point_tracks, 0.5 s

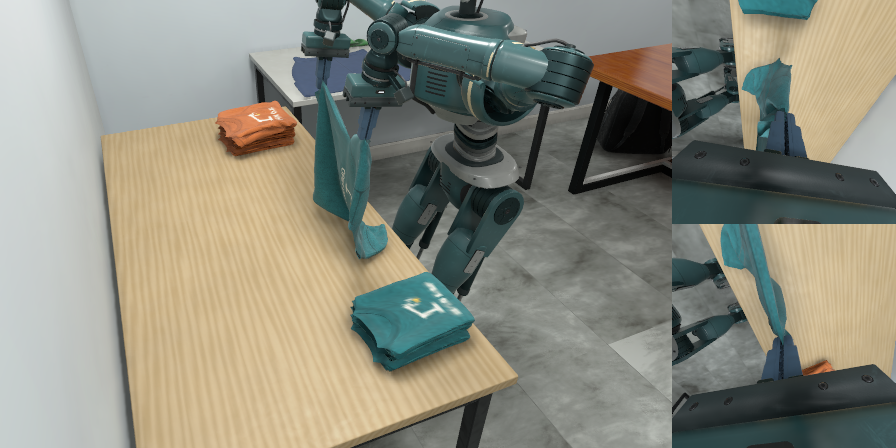R -37 -357 1344, -13 83 54, -95 6 -31, 3. L 59 -188 1087, -17 73 66, -94 8 -32, 2. Base. Camera 1619, 0 -82 -57
0: (325.9, 33.9, 1.279)
1: (324.6, 82.5, 1.347)
2: (316.1, 82.3, 1.340)
10: (376.4, 78.2, 1.007)
11: (358.7, 131.5, 1.083)
12: (368.7, 131.3, 1.090)
base: (0.000, 0.000, 0.000)

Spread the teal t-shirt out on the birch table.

0: (300.5, 65.2, 1.305)
1: (296.5, 111.5, 1.370)
2: (288.6, 110.8, 1.363)
10: (343.1, 117.5, 1.033)
11: (324.1, 166.5, 1.105)
12: (333.0, 166.7, 1.113)
